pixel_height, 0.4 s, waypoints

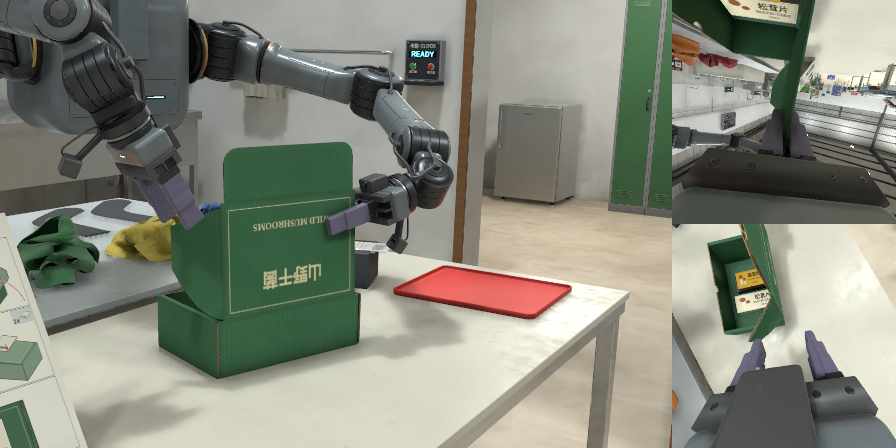R -206 217 1139, 42 86 28, 61 -4 -79, 58. L -2 260 1312, -78 24 -58, 58 -5 -81, 11. Base. Camera 465, 1 19 98, 100 -3 0

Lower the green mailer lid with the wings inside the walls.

R186235211513500483503 L329223205500500500497 B500500500
